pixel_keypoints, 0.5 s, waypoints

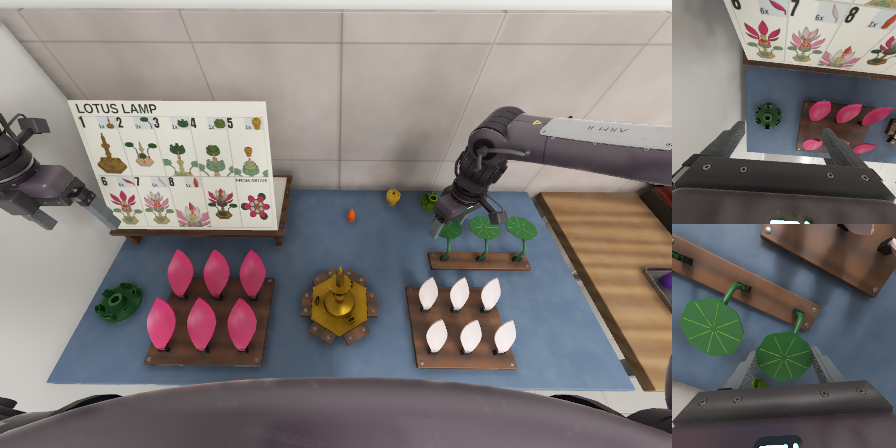R 284 8 684, 0 58 81, -88 39 -28, 72. L -473 -3 490, 0 58 81, 100 0 0, 110. Base. Head 0 54. Camera 628, 0 -58 -81

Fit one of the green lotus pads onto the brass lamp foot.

R623426411614469429592493419 L182425499280496499210496499 B500500500 E500500
